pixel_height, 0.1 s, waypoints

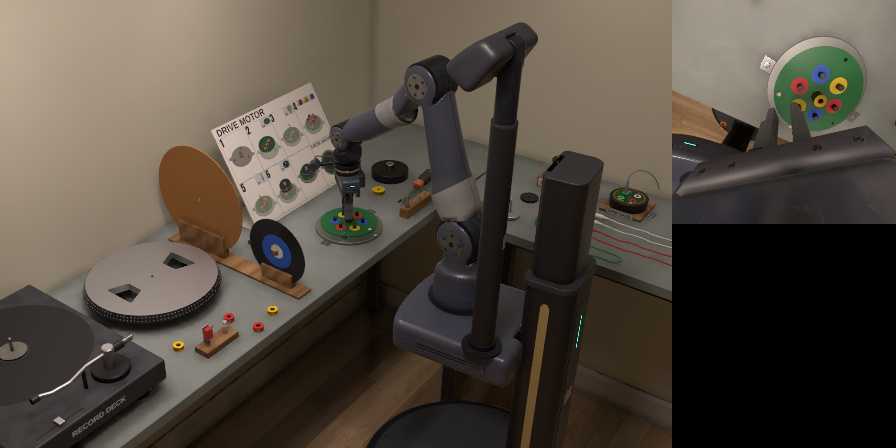R 27 1178 2024, 1 100 0, -17 0 98, 20. Base. Camera 1261, 0 51 86, 100 0 0

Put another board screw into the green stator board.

R383186112499458500499 B499500500
